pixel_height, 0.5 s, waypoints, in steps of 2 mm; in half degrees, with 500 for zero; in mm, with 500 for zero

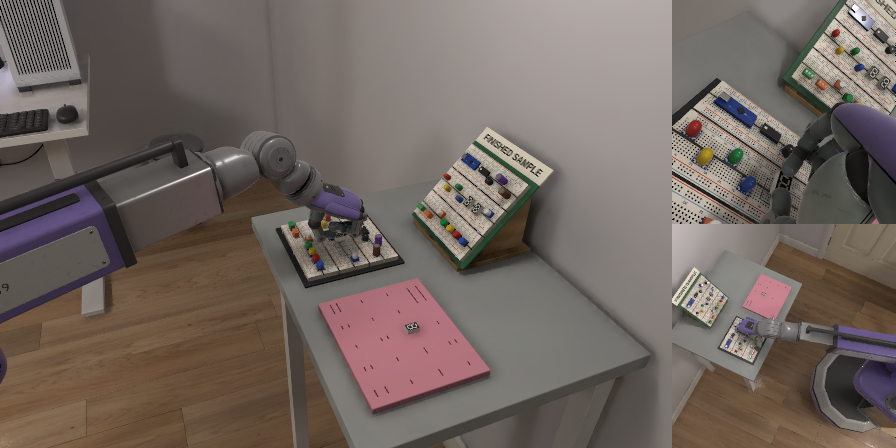R 3 550 773, 3 100 5, 95 -5 32, 0, tips 18 33 104, 19 60 104, 7 33 77, -9 30 70, -18 31 62. Camera 1379, 0 56 83, 100 1 0

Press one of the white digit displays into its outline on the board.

R339241411500503500501t500501500i501495497m500501501r500500498l502501501
